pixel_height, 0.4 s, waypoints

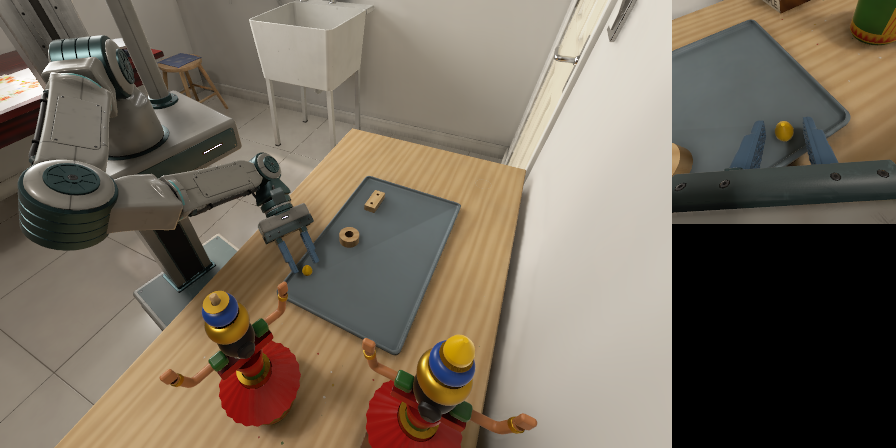R -84 562 427, 42 61 -67, -85 1 -53, 40. Base. Camera 596, -2 72 70, 100 2 0

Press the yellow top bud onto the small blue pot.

R305266026500500500500 B500500500
